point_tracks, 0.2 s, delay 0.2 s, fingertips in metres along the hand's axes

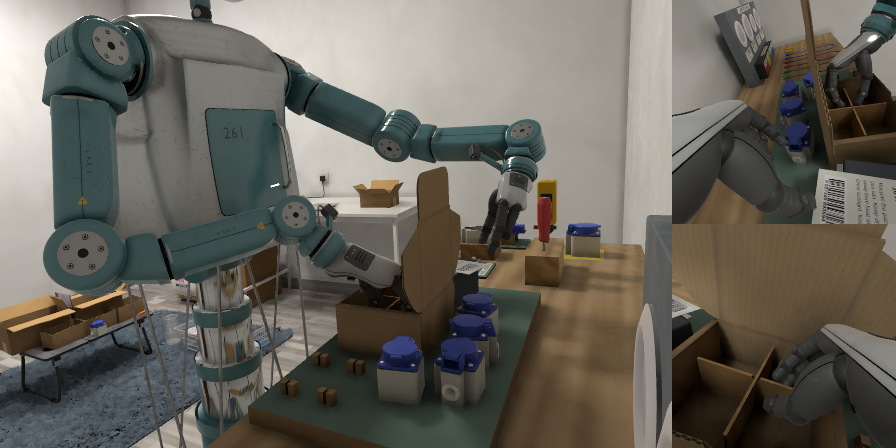R 95 136 748, 38 76 53, 80 2 -60, 19, tips 15 29 124, 21 64 125, 5 64 125. L 278 34 828, -34 92 22, 13 -19 97, 44, tips 15 -6 124, 16 -87 126, 6 -43 74. Base. Camera 1139, -8 -98 -18
0: (368.4, 252.5, 0.685)
1: (382.6, 304.2, 0.760)
2: (403.6, 307.2, 0.737)
3 thumb: (0.015, 0.029, 0.124)
4 index: (0.021, 0.064, 0.125)
5 middle: (0.005, 0.064, 0.125)
10: (515.1, 179.7, 0.801)
11: (483.9, 237.5, 0.859)
12: (491.0, 245.6, 0.797)
13 thumb: (0.015, -0.006, 0.124)
14 index: (0.016, -0.087, 0.126)
15 middle: (0.006, -0.043, 0.074)
base: (0.000, 0.000, 0.000)

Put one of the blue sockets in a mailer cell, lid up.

0: (368.2, 250.3, 0.685)
1: (382.4, 302.2, 0.760)
2: (403.5, 305.2, 0.736)
5 middle: (0.004, 0.065, 0.125)
